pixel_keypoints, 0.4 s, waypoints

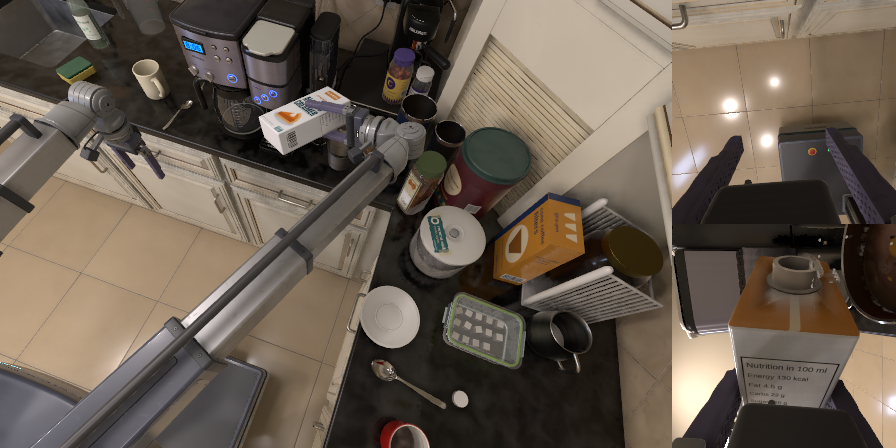R -54 -252 756, -87 -33 36, 7 64 77, 57. L -519 -149 872, -7 45 89, 95 31 -8, 80. Camera 1725, 7 -45 -89

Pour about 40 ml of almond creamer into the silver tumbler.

R522356499474319502478359495 L287372499326426499294409499
